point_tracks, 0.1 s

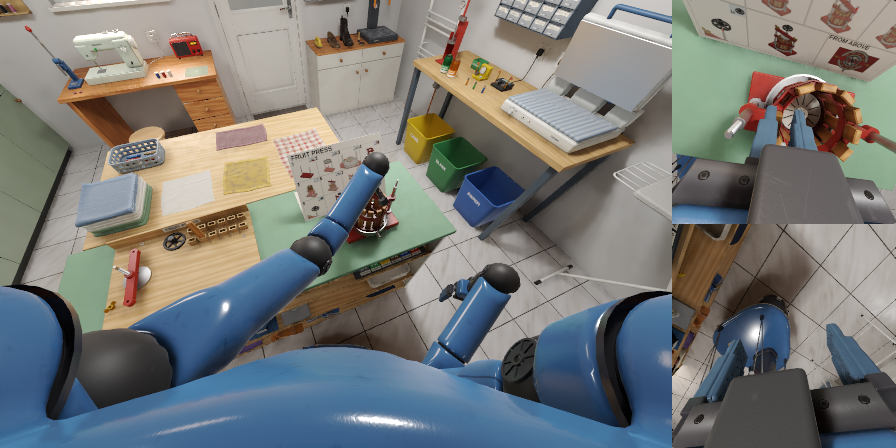R 402 258 735, 0 56 83, 94 29 -20, 94. L 85 -108 850, -13 26 96, 90 -37 22, 19. Base. Camera 1704, 0 -56 -83
0: (477.0, 290.3, 0.635)
1: (439.9, 295.5, 0.746)
2: (476.1, 308.0, 0.723)
10: (365.6, 180.7, 0.735)
11: (361.9, 192.9, 0.854)
12: (353.0, 196.4, 0.846)
base: (0.000, 0.000, 0.000)

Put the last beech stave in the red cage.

0: (476.9, 290.1, 0.635)
1: (439.8, 295.3, 0.746)
2: (476.0, 307.9, 0.724)
10: (358.1, 171.9, 0.734)
11: (355.1, 186.1, 0.852)
12: (346.4, 190.0, 0.842)
